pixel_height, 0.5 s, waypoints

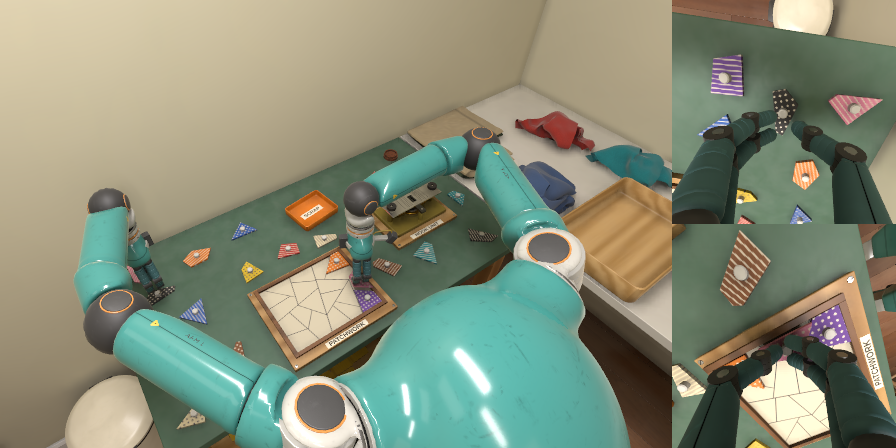R 47 836 618, 1 100 -5, 15 -5 -99, 2, tips 0 -10 145, 12 9 146, -12 10 147. L -438 822 589, 3 100 -4, -63 5 77, 15, tips 0 17 146, 12 -16 147, -12 -15 147. Base. Camera 882, -1 73 68, 100 1 0

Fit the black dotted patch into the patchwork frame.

R357274037501497499498t500505498i500498499m500495498 L155289022500503500491t500495500i500505500m500504500
